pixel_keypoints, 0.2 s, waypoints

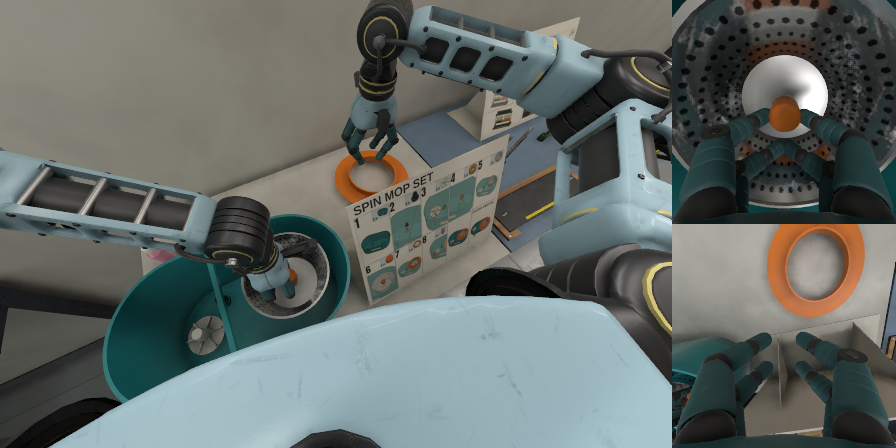R 70 -161 496, 2 47 88, 96 -26 12, 24, tips 18 -20 131, 19 20 131, -19 21 131, -19 -21 132. L -118 115 470, 0 48 88, 33 83 -45, 24, tips 18 21 129, 19 -19 130, -19 -5 125, -19 5 125. Base. Camera 612, 0 -48 -88

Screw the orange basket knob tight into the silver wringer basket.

R538312500523392501539387499t500500500i500500500m500500500r500500500 L428541513441582517446563503t500467483i500547465m500530476r500471477 B500500500
